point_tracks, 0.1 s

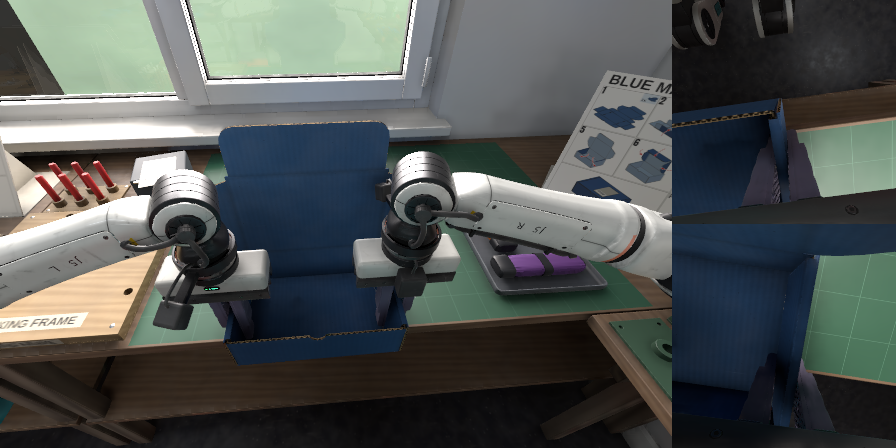R 88 151 489, -1 73 69, 100 -6 7, 18. L -151 170 480, 0 72 69, -100 6 -6, 9. Base. Head -5 43. Camera 1229, 0 -73 -69
0: (399.9, 269.4, 0.407)
1: (377.1, 315.3, 0.488)
2: (399.9, 313.4, 0.491)
10: (221.6, 285.7, 0.397)
11: (232.1, 329.2, 0.479)
12: (250.4, 327.6, 0.481)
base: (0.000, 0.000, 0.000)
head: (-0.081, 0.758)

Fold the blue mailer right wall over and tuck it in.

0: (402.9, 269.0, 0.406)
1: (382.3, 314.8, 0.488)
2: (399.7, 313.3, 0.490)
10: (222.0, 285.9, 0.398)
11: (233.3, 329.3, 0.480)
12: (250.4, 327.8, 0.481)
